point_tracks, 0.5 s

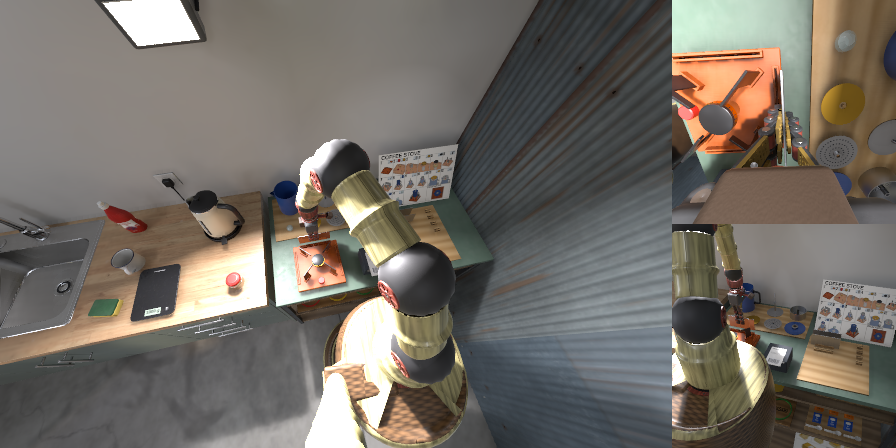R -106 58 1057, 0 50 87, -20 -85 49, 2. Base. Camera 1899, 0 -50 -87
0: (310.1, 222.6, 0.953)
1: (312.9, 237.4, 1.051)
2: (312.2, 233.3, 1.062)
base: (0.000, 0.000, 0.000)

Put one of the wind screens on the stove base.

0: (310.1, 225.5, 0.952)
1: (312.9, 239.9, 1.051)
2: (312.2, 236.1, 1.061)
